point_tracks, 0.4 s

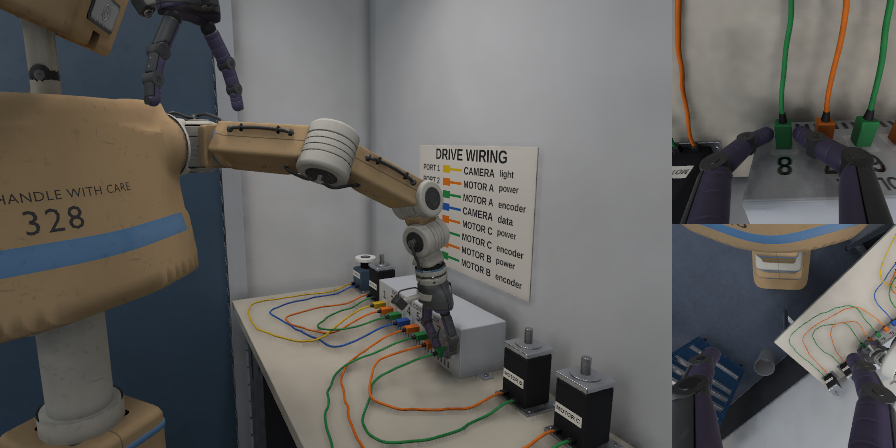R -172 -159 596, 7 99 16, 46 -17 87, 126, tips 0 -74 146, 0 74 147. L 212 248 949, 18 95 24, -35 -16 92, 18, tips 0 17 145, 0 -18 146. Base. Camera 1329, -2 -98 -18
0: (187.2, -4.8, 0.577)
1: (152.1, 92.4, 0.533)
2: (235.7, 99.6, 0.660)
3: (0.000, -0.074, 0.146)
4: (0.000, 0.074, 0.147)
10: (433.0, 291.9, 0.921)
11: (435.6, 343.3, 0.967)
12: (446.4, 351.0, 0.932)
13: (0.000, 0.017, 0.145)
14: (0.000, -0.018, 0.146)
base: (0.000, 0.000, 0.000)

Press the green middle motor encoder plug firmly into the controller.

0: (187.4, -4.7, 0.578)
1: (152.2, 92.4, 0.533)
2: (235.8, 99.7, 0.660)
10: (424.3, 272.8, 0.919)
11: (426.6, 324.7, 0.967)
12: (438.5, 332.8, 0.927)
13: (0.000, 0.020, 0.146)
14: (0.000, -0.020, 0.147)
